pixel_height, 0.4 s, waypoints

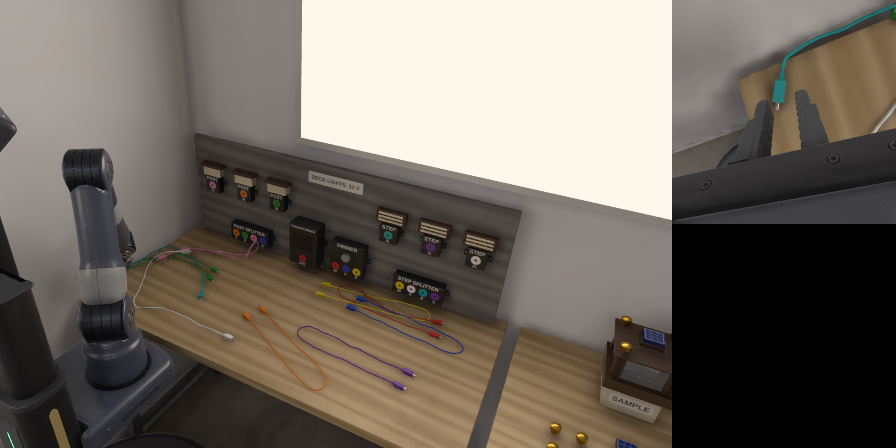R -692 967 1304, -48 82 31, 54 -1 84, 24. Base. Camera 1037, 2 49 87, 100 -4 0

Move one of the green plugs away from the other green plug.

R111275080499504498500
